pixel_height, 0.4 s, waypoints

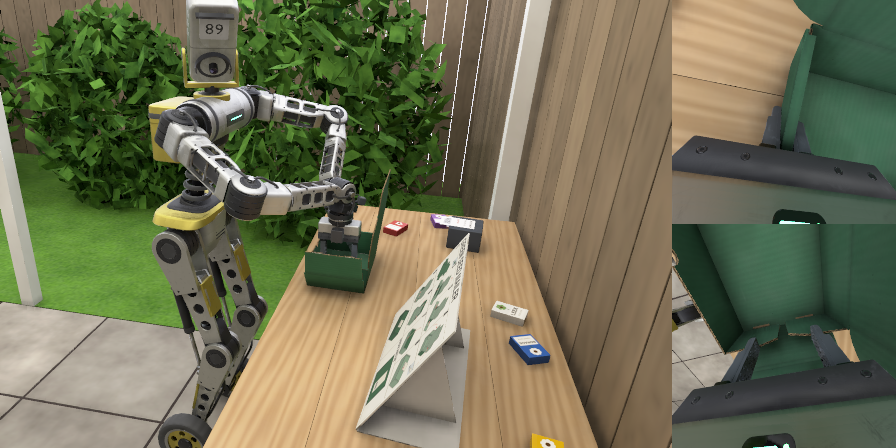R 39 662 1281, 1 100 0, 98 -1 -19, 72. L 92 727 1514, 44 89 -9, -19 0 -98, 10. Base. Camera 749, 2 39 92, 100 -5 0

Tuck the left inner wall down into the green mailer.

R338259092500500502501 L353248013500501500499 B500500500
